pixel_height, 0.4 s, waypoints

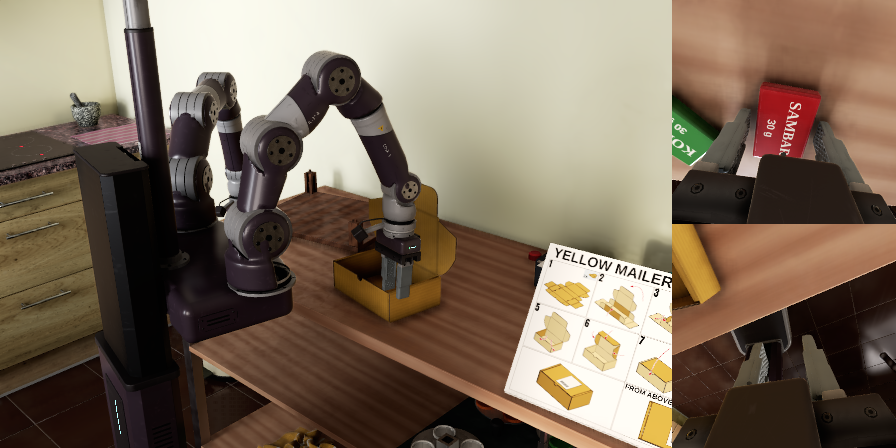R 101 702 1430, -5 100 -3, 52 0 -85, 40. L -288 829 1995, 0 100 0, 68 1 -73, 71. Base. Camera 845, -1 36 93, 100 3 0

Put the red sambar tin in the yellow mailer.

R395287143 L244244015500500500494
